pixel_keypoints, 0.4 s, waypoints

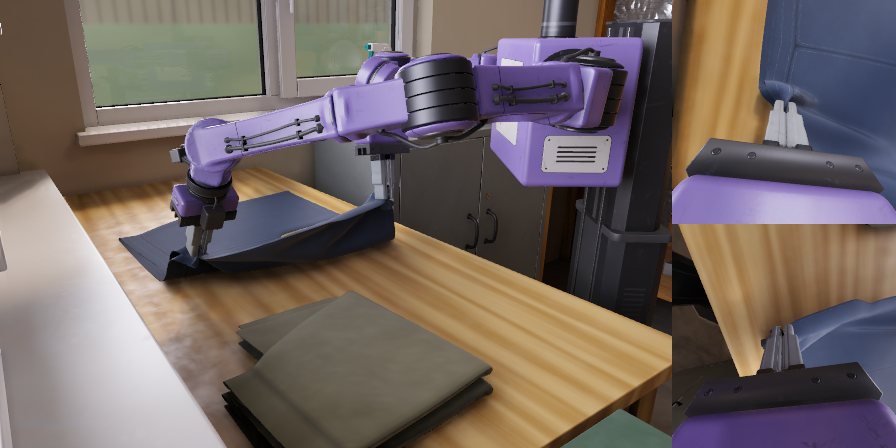R 92 -60 1030, 5 99 10, -85 9 -52, 4. L -239 38 925, -29 74 61, 82 -13 56, 5. Base. Camera 1188, -2 -94 -33

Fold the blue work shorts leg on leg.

R530323528541414518528415516 L367425517361508510350509513 B500500500
